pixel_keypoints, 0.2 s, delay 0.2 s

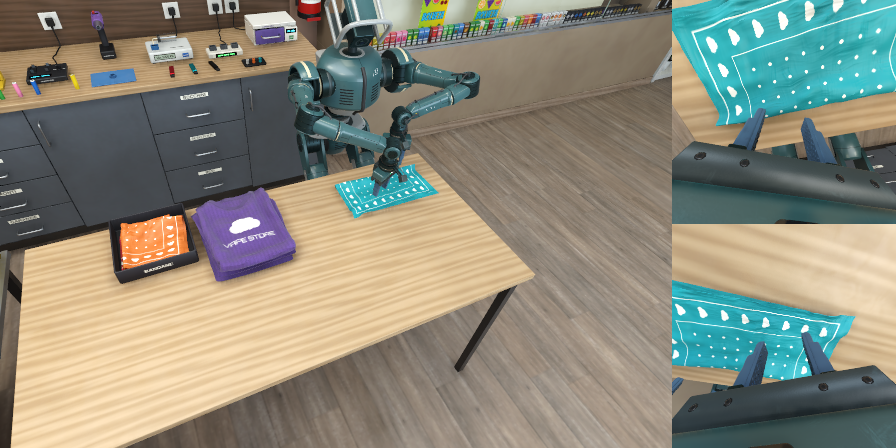R 170 -134 1562, -12 61 78, -64 56 -53, 49. L 236 -263 1694, -7 71 70, -100 -5 -4, 51. Base. Camera 1102, 6 -69 -72

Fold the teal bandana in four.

R559414512561442510545453511 L551373500538412493557408502 B500500500
